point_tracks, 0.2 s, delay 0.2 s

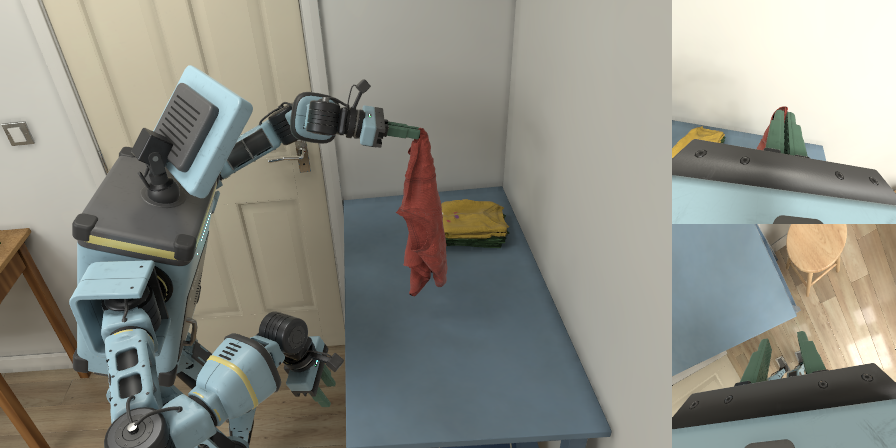R -19 353 1200, 38 71 59, -22 69 -69, 38. L 176 -207 1291, 99 14 8, -2 58 -82, 3. Base. Camera 1157, -11 -81 -57
0: (301.9, 358.1, 1.129)
1: (328.9, 378.7, 1.220)
2: (322.6, 403.1, 1.180)
10: (360.8, 123.4, 1.281)
11: (413.4, 133.9, 1.281)
12: (412.5, 129.4, 1.300)
base: (0.000, 0.000, 0.000)

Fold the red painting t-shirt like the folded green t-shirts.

0: (306.9, 344.7, 1.149)
1: (340.0, 361.0, 1.238)
2: (327.5, 387.3, 1.206)
10: (360.8, 123.4, 1.281)
11: (413.4, 134.2, 1.280)
12: (412.4, 129.1, 1.301)
